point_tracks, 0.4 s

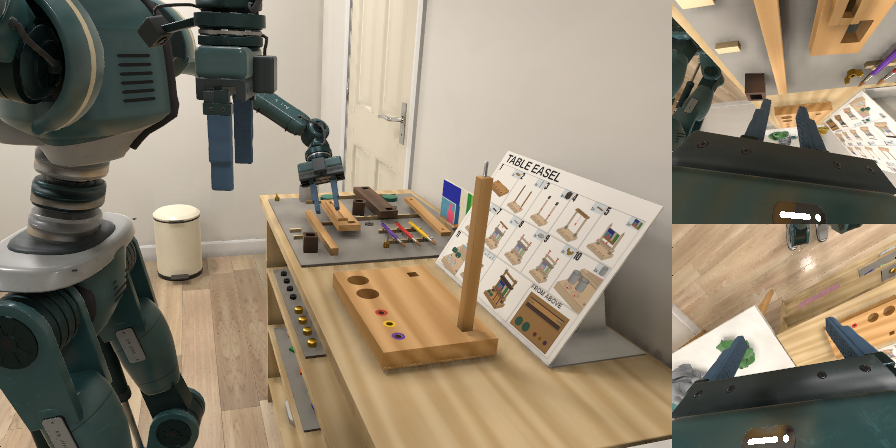R -110 -64 568, -4 94 33, 1 -33 94, 110. L -22 -43 1286, 16 92 -37, 98 -19 -5, 36. Base. Camera 483, 4 -94 -33
0: (230.0, 46.1, 0.529)
1: (220.5, 178.3, 0.507)
2: (243.5, 151.3, 0.630)
10: (319.0, 162.5, 1.330)
11: (337.4, 203.3, 1.285)
12: (314.9, 207.7, 1.288)
base: (0.000, 0.000, 0.000)

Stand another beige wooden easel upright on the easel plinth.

0: (229.9, 46.1, 0.529)
1: (220.5, 178.2, 0.507)
2: (243.5, 151.2, 0.630)
10: (318.4, 170.3, 1.330)
11: (335.1, 215.1, 1.307)
12: (312.9, 216.4, 1.293)
